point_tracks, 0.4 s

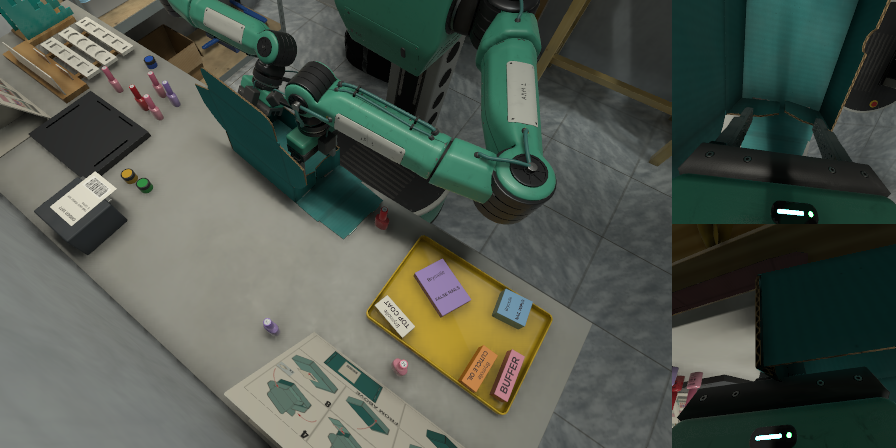R -215 -235 939, -40 75 53, 72 61 -32, 9. L -43 -137 828, 0 46 89, 67 -65 34, 84. Base. Camera 752, -1 -46 -89
0: (263.8, 85.2, 0.876)
1: (246.0, 127.0, 0.944)
2: (253.5, 133.2, 0.934)
10: (312.9, 124.1, 0.721)
11: (331.4, 147.9, 0.846)
12: (299.1, 175.8, 0.810)
base: (0.000, 0.000, 0.000)

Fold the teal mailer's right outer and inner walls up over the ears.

0: (266.2, 90.1, 0.891)
1: (243.7, 129.4, 0.954)
2: (255.0, 138.7, 0.940)
10: (319.2, 113.0, 0.686)
11: (335.1, 137.6, 0.812)
12: (307.0, 170.2, 0.773)
base: (0.000, 0.000, 0.001)
